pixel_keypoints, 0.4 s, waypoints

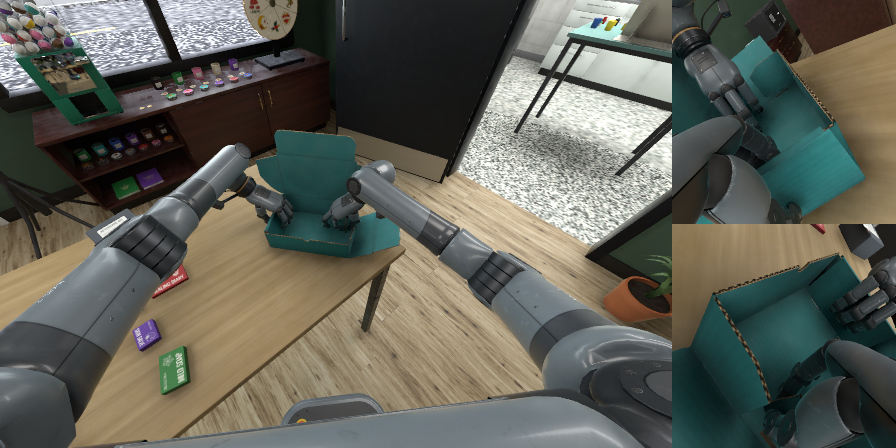R 38 5 795, 18 50 85, -98 14 12, 24, tips 26 44 120, 25 59 122, 6 112 122, -15 75 121. L -187 -2 790, 7 65 76, -99 -3 12, 18, tips 17 -33 122, 25 -67 124, 6 -69 124, -15 -70 121. Base. Head -6 50. Camera 642, 0 -64 -77

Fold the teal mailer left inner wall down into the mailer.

R504472509515502507506505505t496517492i499489496m500503500r500500500 L428457502437497500442497502t501484495i499514496m500508498r500503499 B500500500
